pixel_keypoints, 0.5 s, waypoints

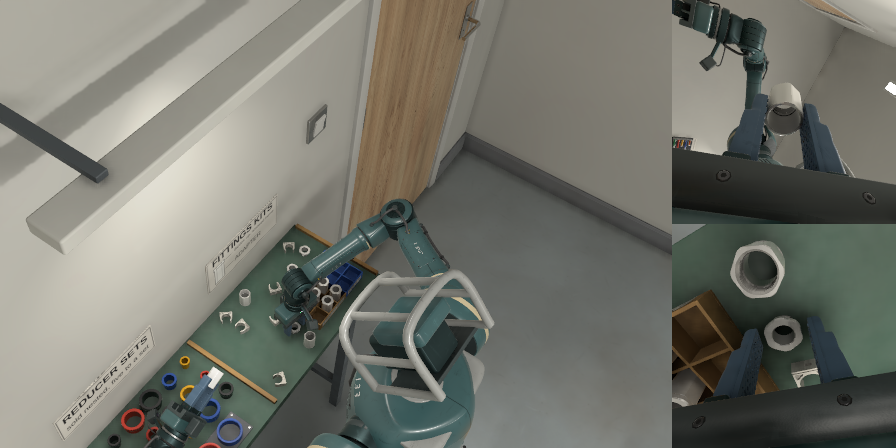R -111 274 1989, -7 61 79, -71 52 -47, 41. L -289 364 1681, 55 -80 25, -27 -45 -85, 29. Base. Camera 1764, 8 -61 -78

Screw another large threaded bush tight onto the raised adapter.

R459616501464644500452658503 L342804500370733502377739498 B500500500
